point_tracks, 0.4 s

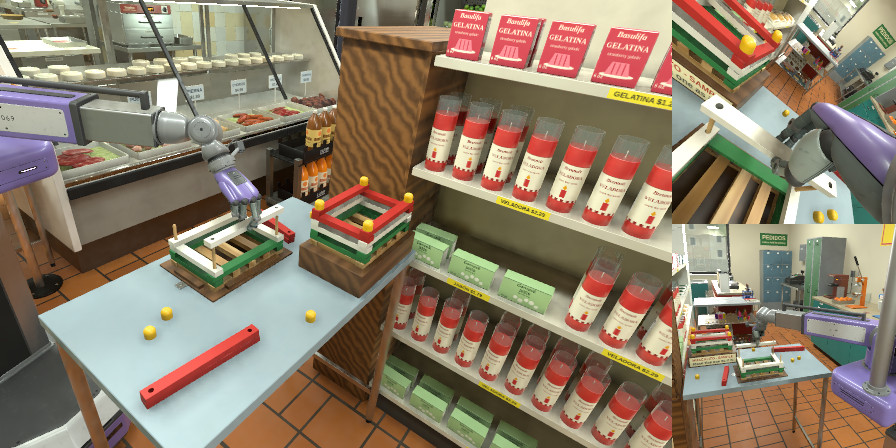R -217 -6 974, -8 86 50, 80 35 -48, 19, tips 14 31 122, 24 65 123, 6 65 122, -8 28 64, -17 31 56. Base. Camera 656, 9 -86 -50
0: (244.6, 175.5, 0.914)
1: (240.7, 217.9, 0.984)
2: (251.9, 223.6, 0.965)
3: (0.014, 0.031, 0.122)
4: (0.024, 0.065, 0.123)
5: (0.006, 0.065, 0.122)
6: (-0.008, 0.028, 0.064)
7: (-0.017, 0.031, 0.056)
base: (0.000, 0.000, 0.000)

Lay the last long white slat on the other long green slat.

0: (244.6, 178.2, 0.920)
1: (242.8, 221.2, 0.986)
2: (249.7, 224.8, 0.974)
3: (0.016, 0.046, 0.117)
4: (0.023, 0.056, 0.121)
5: (0.006, 0.059, 0.120)
6: (-0.009, 0.028, 0.063)
7: (-0.016, 0.032, 0.057)
